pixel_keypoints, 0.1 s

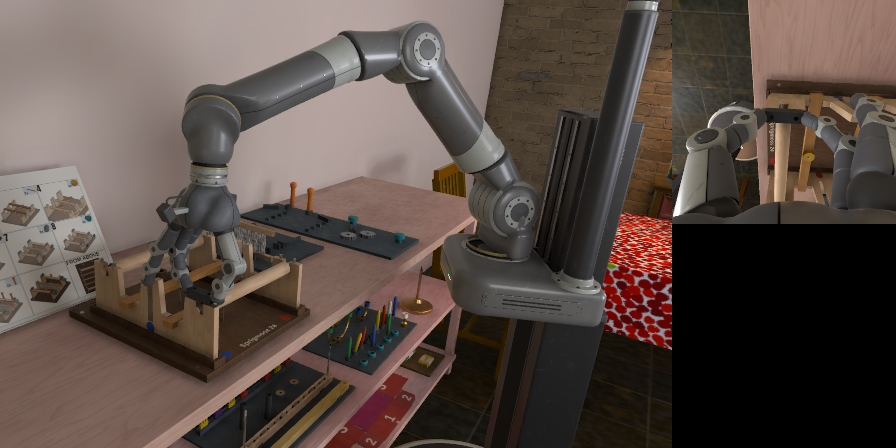R -225 103 898, -11 97 22, -86 -20 47, 46, tips 0 -36 175, 30 95 176, 0 34 177, -30 95 176. Base. Camera 543, 9 -95 -30

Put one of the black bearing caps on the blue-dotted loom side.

R370490501378599505355587497t500529490i500500500m500456482r500500500 B500500500
